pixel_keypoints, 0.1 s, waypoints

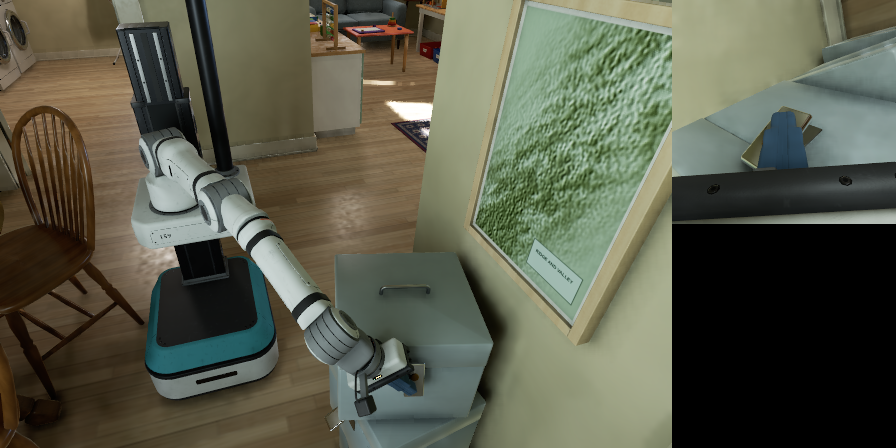R 137 306 763, 64 57 51, -76 54 35, 0. Camera 1385, 0 -81 -58

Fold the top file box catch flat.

R533703515575733519566740519
